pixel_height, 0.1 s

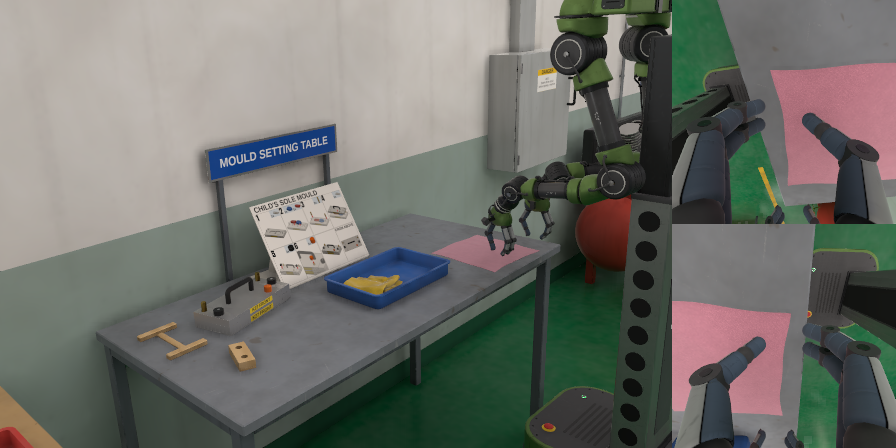R 691 762 2209, 0 100 0, 77 0 -64, 40, tips 0 -29 145, 12 28 147, -12 28 147. L 523 761 2066, 0 100 0, -50 0 86, 41, tips 0 29 145, 12 -29 147, -12 -28 147. Base. Camera 833, -2 30 95, 100 5 0

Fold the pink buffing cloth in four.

R533237052500500500501t500500500i500500501m500500501 L497253053500500500499t500500500i500500499m500500500 B500500500
